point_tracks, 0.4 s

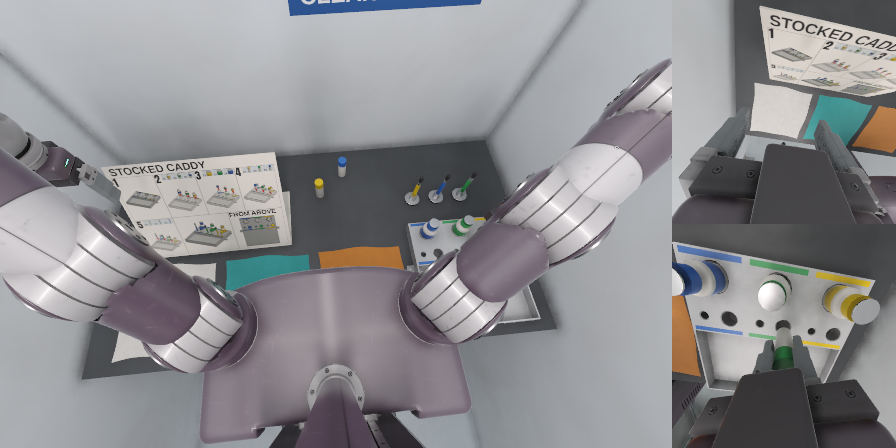R 403 46 793, -1 41 91, 90 -39 19, 26. L -500 -54 585, 0 41 91, 100 -9 4, 94. Base. Head -6 66. Camera 854, 0 -41 -91
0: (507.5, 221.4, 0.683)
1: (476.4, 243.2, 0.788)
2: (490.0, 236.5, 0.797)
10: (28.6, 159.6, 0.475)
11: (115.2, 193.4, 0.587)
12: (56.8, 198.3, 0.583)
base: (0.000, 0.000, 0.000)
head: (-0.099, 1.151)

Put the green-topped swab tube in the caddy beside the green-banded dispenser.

0: (505.7, 222.8, 0.689)
1: (476.9, 243.3, 0.796)
2: (487.0, 238.4, 0.802)
10: (28.3, 159.8, 0.475)
11: (115.0, 193.5, 0.587)
12: (56.7, 198.5, 0.583)
